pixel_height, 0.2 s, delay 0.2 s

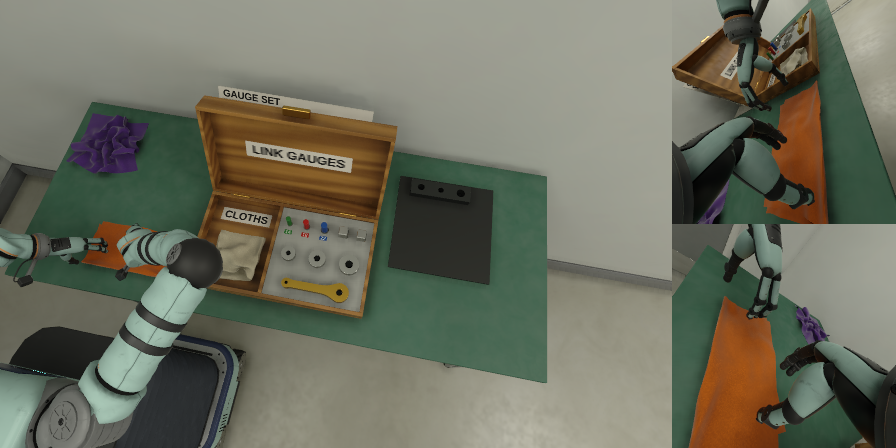R -518 1022 335, 0 100 0, -65 0 76, 56, tips 13 5 104, 18 74 105, 3 74 105. L -671 1026 306, 0 100 0, -89 0 -45, 66, tips 13 0 104, 18 -78 106, 3 -79 105. Base. Camera 1107, 0 93 36, 100 0 0

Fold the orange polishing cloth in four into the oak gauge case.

R141237081500471500501t500500500i500500500m500500500 L099255077500529500501t500500500i500500500m500500500 B500500500
